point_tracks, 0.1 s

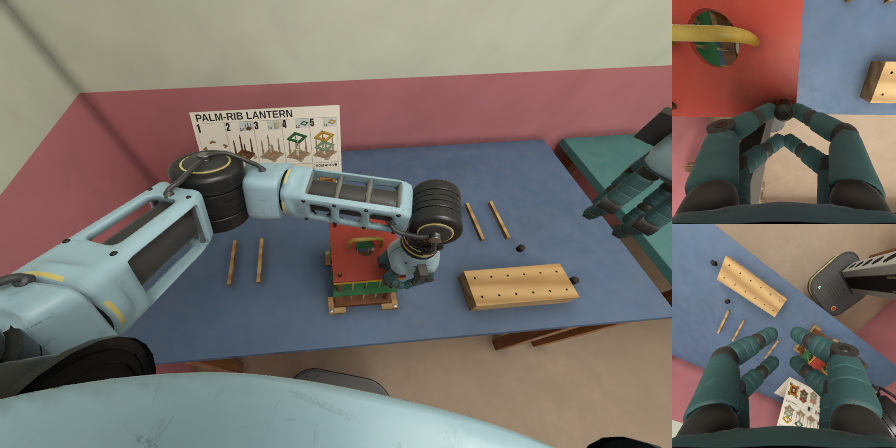R 360 -13 347, 0 55 84, -77 54 -35, 12, tips 19 -14 131, 19 14 132, -19 14 131, -19 -14 131. L 133 106 544, 0 55 84, 100 -8 4, 12, tips 19 14 130, 19 -15 130, -19 -6 127, -19 6 127. Base. Camera 720, 0 -55 -84
0: (727.1, 136.8, 0.246)
1: (618.8, 206.1, 0.352)
2: (608.6, 219.3, 0.341)
3: (0.019, -0.014, 0.131)
4: (0.019, 0.014, 0.132)
5: (-0.019, 0.014, 0.131)
6: (-0.019, -0.014, 0.131)
10: (415.4, 247.1, 0.444)
11: (408.7, 274.5, 0.545)
12: (392.9, 275.8, 0.543)
13: (0.019, 0.014, 0.130)
14: (0.019, -0.015, 0.130)
15: (-0.019, -0.006, 0.127)
16: (-0.019, 0.006, 0.127)
base: (0.000, 0.000, 0.000)

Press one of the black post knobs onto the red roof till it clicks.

0: (726.9, 136.9, 0.246)
1: (618.8, 206.2, 0.352)
2: (608.6, 219.4, 0.341)
4: (0.019, 0.015, 0.132)
10: (414.0, 249.7, 0.450)
11: (404.6, 276.6, 0.551)
12: (395.0, 277.4, 0.550)
13: (0.019, 0.003, 0.126)
14: (0.019, 0.005, 0.121)
15: (-0.019, 0.003, 0.123)
16: (-0.019, -0.002, 0.123)
